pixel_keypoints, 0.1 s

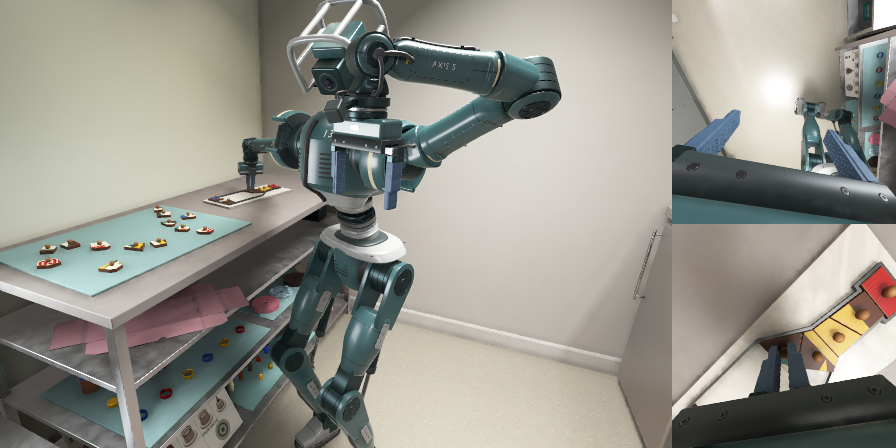R -411 -179 1844, -12 87 49, 90 -11 42, 11. L 44 -50 632, -3 95 32, -65 -26 71, 110. Base. Camera 1335, 3 -95 -32

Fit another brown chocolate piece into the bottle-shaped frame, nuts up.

R414408500412444502416444499 L529341500 B500500500
